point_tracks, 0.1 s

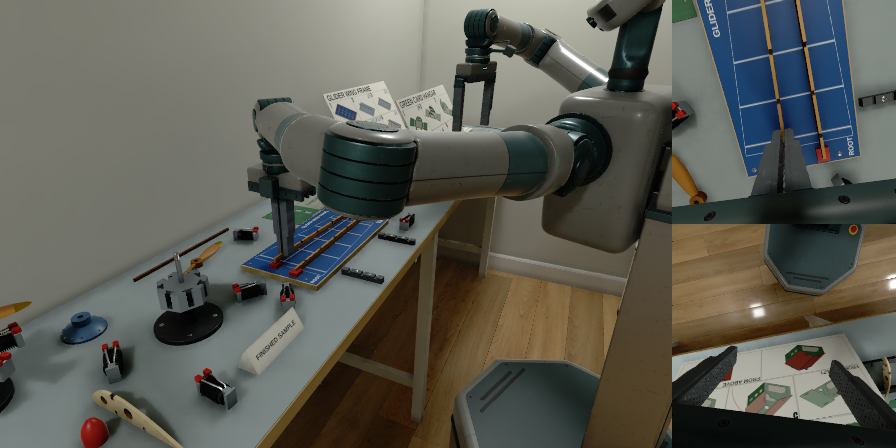R 383 -282 1228, 3 92 40, -75 28 -60, 128. L -101 48 878, 2 91 40, 85 20 -50, 4. Base. Camera 433, -2 -92 -40
0: (474.6, 79.2, 1.180)
1: (484.5, 119.9, 1.273)
2: (455.0, 127.6, 1.184)
10: (280.6, 190.9, 0.830)
11: (289.6, 248.2, 0.872)
12: (280.4, 245.5, 0.884)
base: (0.000, 0.000, 0.000)

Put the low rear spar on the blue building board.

0: (474.7, 79.2, 1.180)
1: (484.6, 119.9, 1.272)
2: (455.0, 127.6, 1.184)
10: (280.8, 193.4, 0.832)
11: (289.0, 250.2, 0.876)
12: (281.2, 247.9, 0.886)
